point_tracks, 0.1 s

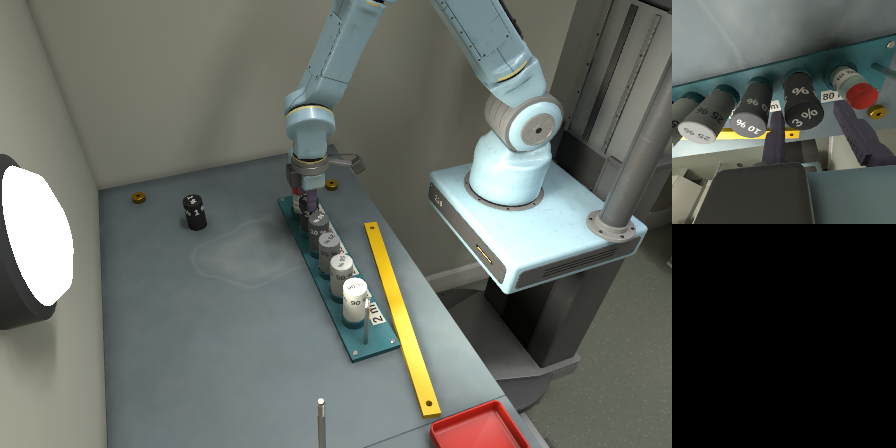R -50 -40 1008, -2 76 65, -35 -62 71, 50. Camera 736, 0 -76 -65
0: (308.9, 151.4, 0.929)
1: (315.6, 213.5, 0.983)
2: (304.4, 192.7, 1.032)

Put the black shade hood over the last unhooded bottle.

0: (292.5, 140.2, 0.919)
1: (300.1, 203.7, 0.972)
2: (289.6, 183.2, 1.022)
